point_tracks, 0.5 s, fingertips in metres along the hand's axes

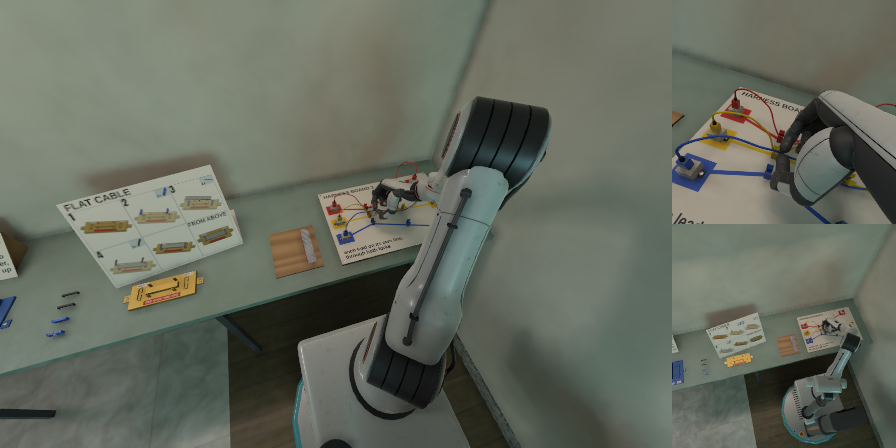R 154 -48 955, -39 64 67, -26 -77 59, 0, tips 25 51 154, 27 77 157, 9 62 105, -14 57 94, -30 55 84. Base. Camera 1580, 0 -62 -78
0: (391.7, 187.7, 0.875)
1: (375.8, 212.4, 0.949)
2: (374.0, 208.6, 0.961)
3 thumb: (0.025, 0.051, 0.154)
4 index: (0.027, 0.077, 0.157)
5 middle: (0.009, 0.062, 0.105)
6 ring: (-0.014, 0.057, 0.094)
7 little: (-0.030, 0.055, 0.084)
base: (0.000, 0.000, 0.000)

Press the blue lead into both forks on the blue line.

0: (391.9, 189.3, 0.875)
1: (376.7, 214.0, 0.950)
2: (374.9, 210.2, 0.962)
3 thumb: (0.025, 0.059, 0.155)
4 index: (0.028, 0.071, 0.156)
